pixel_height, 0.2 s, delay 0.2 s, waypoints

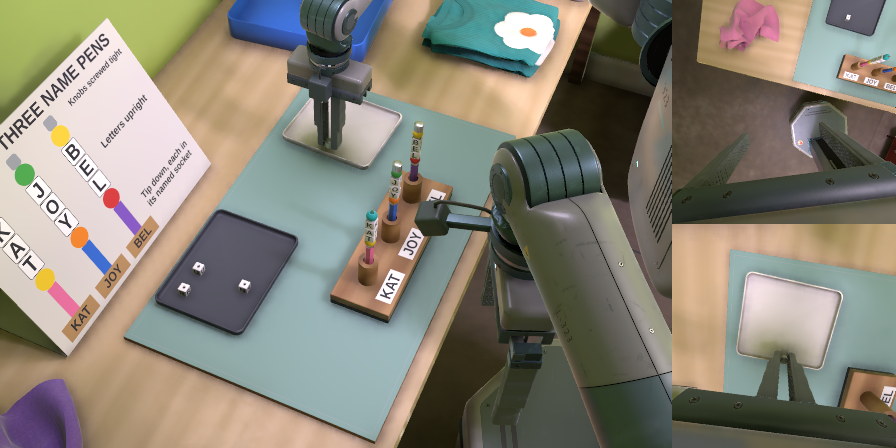R -11 1057 1069, 0 100 0, 91 0 -42, 14. L 165 766 467, 0 100 0, 3 0 100, 128. Base. Camera 1098, 0 77 64, 100 0 0

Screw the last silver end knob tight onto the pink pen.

R339135141501358500497 L498352332500500500500 B500500500
